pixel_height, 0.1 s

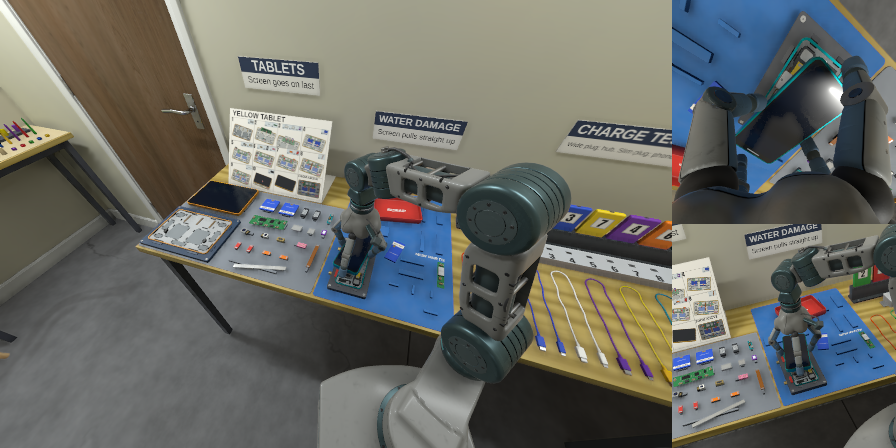R 64 566 454, 0 100 0, -89 0 47, 70, tips 0 -42 156, 100 0 155, 0 47 157, -100 0 155. Base. Camera 632, 0 72 70, 100 0 0

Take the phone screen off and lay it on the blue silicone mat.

R360236071500544500485t500538482i499500500m500441466r501500500 B500500500
